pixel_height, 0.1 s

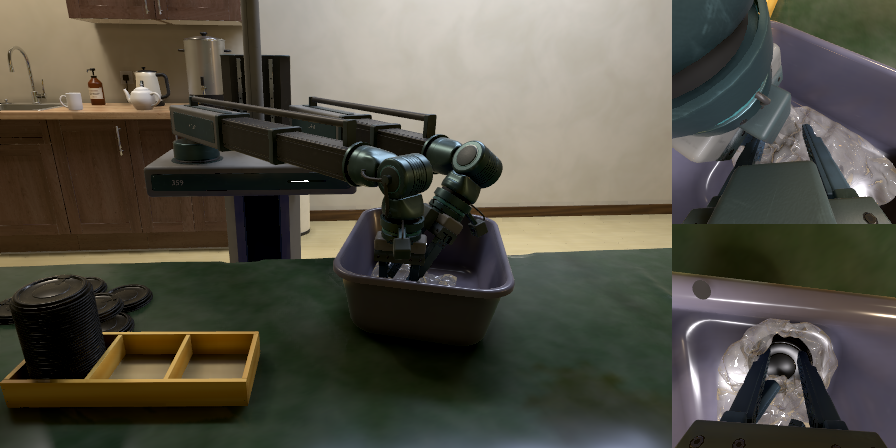R 108 397 649, 1 100 1, -97 0 22, 35. L 116 356 688, -54 82 -18, -35 -2 93, 48. Camera 426, 0 35 94, 100 -1 0

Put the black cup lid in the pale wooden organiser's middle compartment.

R393309029500499500499 L402278069498500499502
